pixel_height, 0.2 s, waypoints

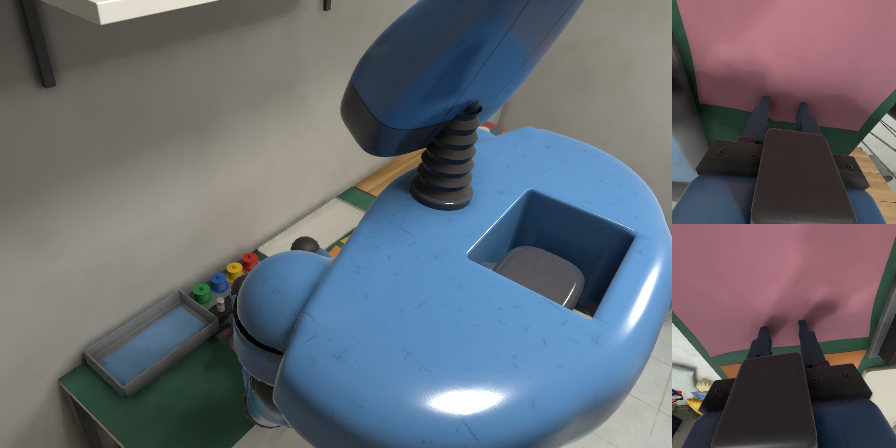R -17 1100 1045, 1 100 1, -79 0 62, 41. L -145 1099 891, 0 100 0, 79 0 -62, 40. Base. Camera 1113, 4 60 80, 100 -7 0

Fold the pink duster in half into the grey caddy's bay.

R302310011501500501482 L249352012500500500481 B500500500
